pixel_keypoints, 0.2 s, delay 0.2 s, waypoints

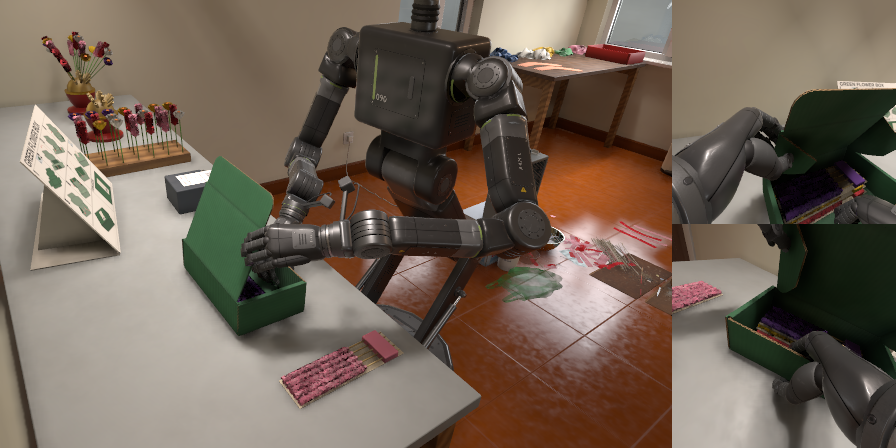R -127 123 1093, 7 98 19, -73 18 -66, 18, tips 15 30 124, 21 63 126, 4 63 125, -13 65 122, -28 66 110. L -148 47 906, -67 28 68, 73 13 67, 15, tips 14 -34 123, 21 -65 125, 4 -65 124, -13 -63 122, -28 -62 110. Base. Camera 1439, 6 -87 -50

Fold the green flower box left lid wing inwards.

R439510506452583505440588509t500500501i500501499m500500500r500503503l501501500 L467514527431540517421538524t501501500i500502500m500501500r501500500l500499500 B500500500
